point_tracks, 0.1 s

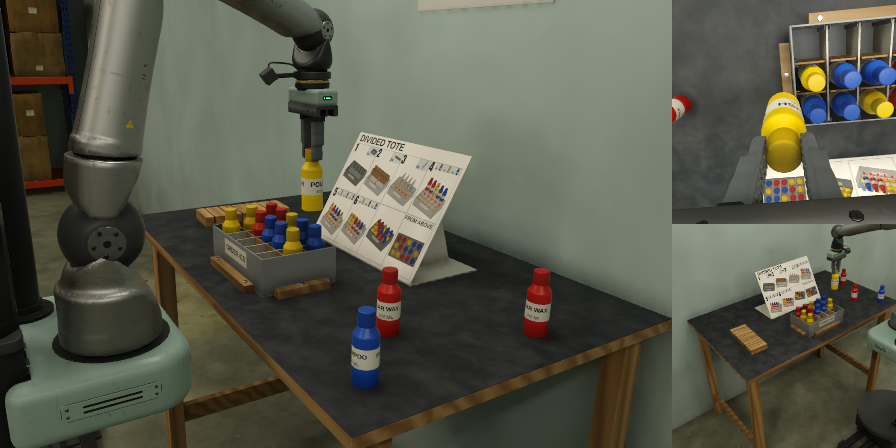R -46 -137 1146, -1 96 28, -52 -24 82, 26. Base. Camera 482, 1 -96 -28
0: (311.3, 87.6, 1.113)
1: (317.1, 153.4, 1.127)
2: (305.5, 150.0, 1.165)
base: (0.000, 0.000, 0.000)

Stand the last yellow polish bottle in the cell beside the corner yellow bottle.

0: (291.6, 83.2, 1.147)
1: (294.2, 146.2, 1.173)
2: (289.6, 144.8, 1.189)
